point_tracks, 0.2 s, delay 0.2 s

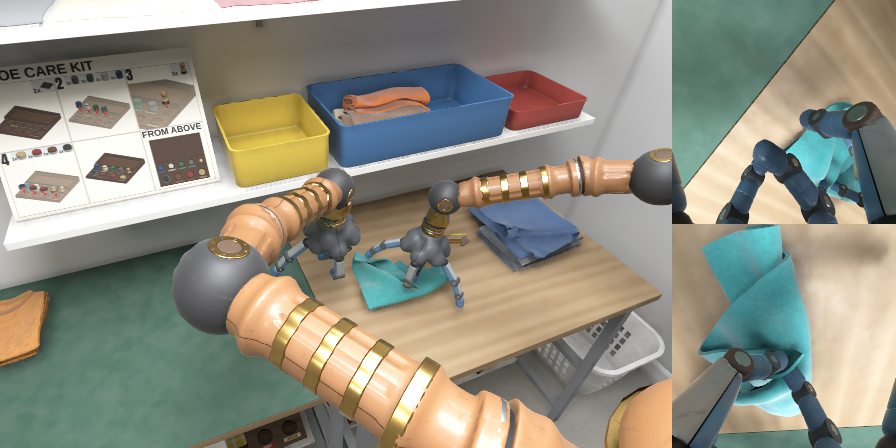R 207 157 1188, -18 78 60, -51 45 -73, 0, tips 0 -8 177, 139 0 161, -2 12 178, -138 0 161. L -15 93 1089, -4 58 81, -31 -78 54, 48, tips 0 38 179, 140 0 161, -1 -30 179, 23 0 138. Base. Camera 920, 1 -77 -64
0: (423.7, 247.6, 1.116)
1: (411.7, 278.0, 1.195)
2: (408.9, 282.0, 1.181)
3: (0.000, -0.008, 0.177)
4: (0.139, 0.000, 0.161)
5: (-0.002, 0.012, 0.178)
6: (-0.138, 0.000, 0.161)
10: (330.6, 233.1, 0.992)
11: (325.2, 248.8, 1.108)
12: (333.3, 271.0, 1.071)
13: (0.000, 0.038, 0.179)
14: (0.140, 0.000, 0.161)
15: (-0.001, -0.030, 0.179)
16: (0.023, 0.000, 0.138)
base: (0.000, 0.000, 0.000)

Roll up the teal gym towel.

0: (423.7, 247.6, 1.116)
1: (411.8, 278.0, 1.195)
2: (409.0, 282.0, 1.181)
3: (0.000, 0.003, 0.170)
4: (0.140, 0.000, 0.160)
5: (0.000, -0.003, 0.169)
6: (-0.139, 0.000, 0.161)
10: (330.6, 233.0, 0.992)
11: (325.2, 248.8, 1.108)
12: (333.3, 271.0, 1.071)
15: (0.000, -0.030, 0.179)
